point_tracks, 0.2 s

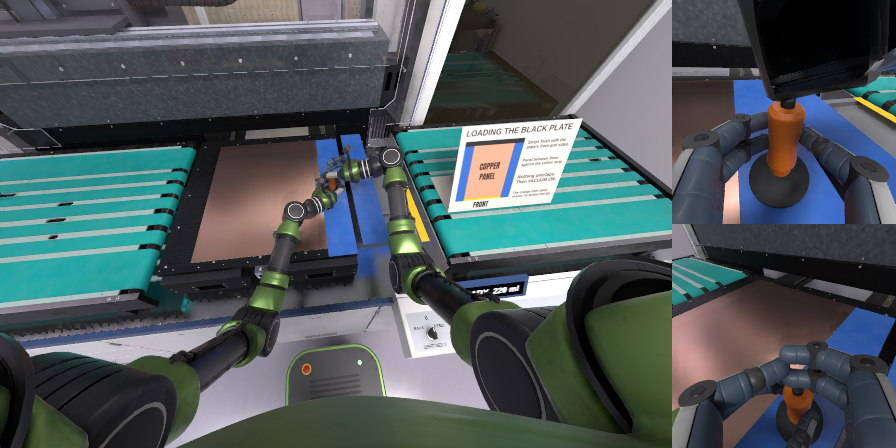R -31 -209 816, -72 -27 64, 63 -64 44, 0, tips 0 -4 128, 12 5 130, -12 5 130. L -16 -169 868, 22 -69 68, 97 19 -13, 22, tips 0 20 145, 12 -19 146, -12 -19 146. Base. Camera 842, 0 -56 -83
0: (351.6, 169.7, 0.740)
1: (324.6, 167.2, 0.812)
2: (328.1, 164.3, 0.821)
3: (0.000, -0.004, 0.128)
4: (0.012, 0.005, 0.130)
5: (-0.012, 0.005, 0.130)
10: (322.7, 198.4, 0.786)
11: (336.1, 180.2, 0.866)
12: (325.6, 178.4, 0.871)
13: (0.000, 0.020, 0.145)
14: (0.012, -0.019, 0.146)
15: (-0.012, -0.019, 0.146)
base: (0.000, 0.000, 0.000)

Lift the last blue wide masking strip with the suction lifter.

0: (351.5, 172.0, 0.748)
1: (324.8, 169.4, 0.820)
2: (328.3, 166.5, 0.829)
3: (0.000, -0.003, 0.128)
10: (322.6, 198.4, 0.786)
11: (334.1, 179.8, 0.866)
12: (327.3, 178.7, 0.870)
13: (0.000, -0.007, 0.133)
14: (0.012, 0.005, 0.136)
15: (-0.012, 0.006, 0.135)
